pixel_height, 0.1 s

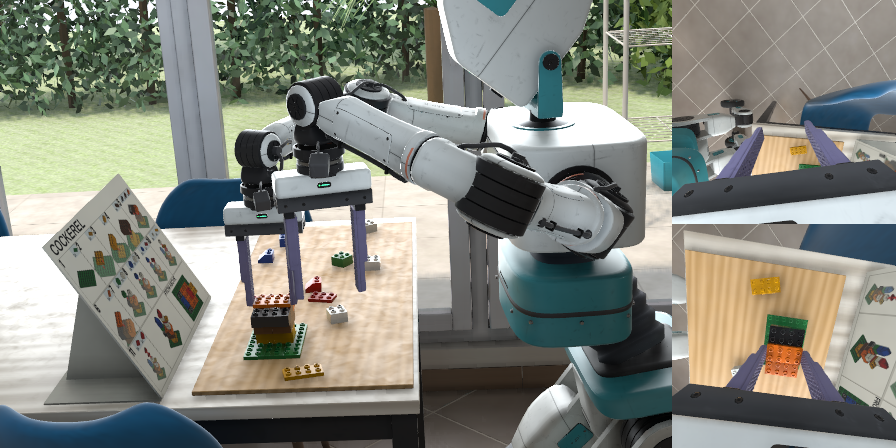R -155 638 1614, 0 100 0, -100 0 7, 63. L -46 513 1326, 0 100 0, -99 0 -17, 76. Base. Camera 733, -2 30 95, 100 7 0

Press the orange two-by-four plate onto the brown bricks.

R273304079500500499490 L328285220500500500500 B500500500
